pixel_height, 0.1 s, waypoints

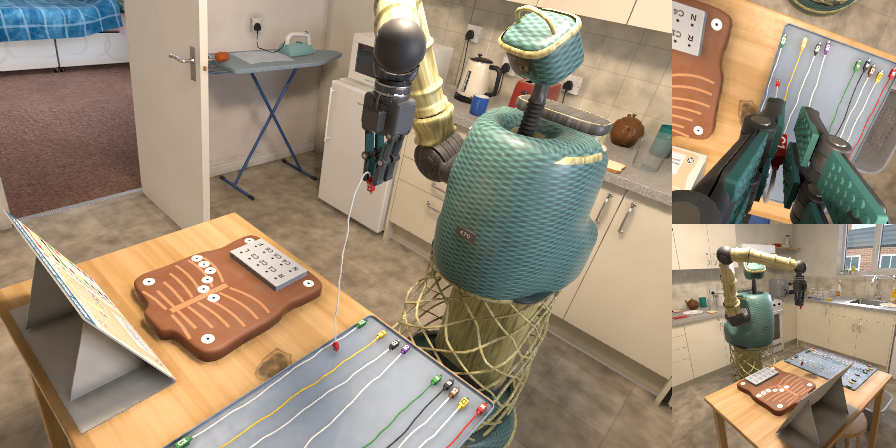R 128 373 830, 2 100 2, 73 0 -68, 11. Base. Camera 846, 6 51 86, 99 -12 0

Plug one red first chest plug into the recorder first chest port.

R384153503502500497495 B500500500
